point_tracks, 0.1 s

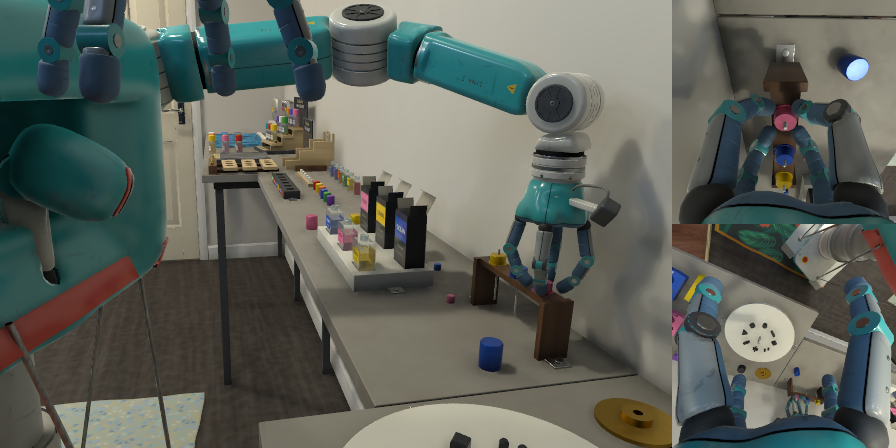R -85 -79 287, -1 97 25, 15 -25 96, 126, tips 0 -73 123, 72 0 123, 0 72 123, -72 0 123. L 258 69 661, -1 97 25, -53 21 -83, 26, tips 0 19 123, 20 0 123, 0 -20 123, -20 0 123. Base. Camera 321, 1 -97 -25
0: (160.8, -182.6, 0.257)
1: (98.4, 73.9, 0.217)
2: (223.6, 77.9, 0.357)
3: (0.000, -0.073, 0.123)
4: (0.072, 0.000, 0.123)
5: (0.000, 0.072, 0.123)
6: (-0.072, 0.000, 0.123)
10: (554.9, 183.1, 0.631)
11: (539.9, 284.4, 0.642)
12: (547.4, 273.5, 0.680)
13: (0.000, 0.019, 0.123)
14: (0.020, 0.000, 0.123)
15: (0.000, -0.020, 0.123)
16: (-0.020, 0.000, 0.123)
base: (0.000, 0.000, 0.000)

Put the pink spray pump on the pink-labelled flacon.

0: (160.5, -182.6, 0.257)
1: (98.3, 73.9, 0.217)
2: (223.4, 78.0, 0.357)
10: (555.0, 183.0, 0.631)
11: (540.7, 283.1, 0.646)
12: (546.7, 274.4, 0.676)
13: (0.000, 0.014, 0.123)
14: (0.015, 0.000, 0.123)
15: (0.000, -0.015, 0.123)
16: (-0.015, 0.000, 0.123)
